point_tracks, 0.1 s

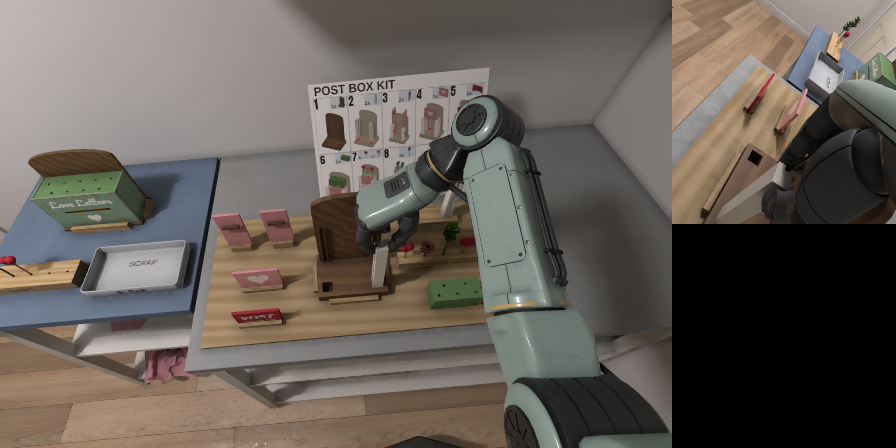R 83 40 607, 3 60 80, -100 8 -2, 6, tips 20 39 148, 21 74 149, 8 54 76, -14 52 67. Base. Camera 1506, -5 -57 -82
0: (386.8, 202.1, 0.511)
1: (387.9, 244.4, 0.607)
2: (373.7, 245.6, 0.607)
3: (0.020, 0.039, 0.148)
4: (0.021, 0.074, 0.149)
5: (0.008, 0.054, 0.076)
6: (-0.014, 0.052, 0.067)
base: (0.000, 0.000, 0.000)

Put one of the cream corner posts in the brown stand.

0: (386.8, 203.2, 0.513)
1: (386.3, 245.3, 0.609)
2: (375.3, 246.1, 0.609)
3: (0.021, 0.052, 0.144)
4: (0.023, 0.062, 0.145)
5: (0.008, 0.053, 0.077)
6: (-0.013, 0.051, 0.068)
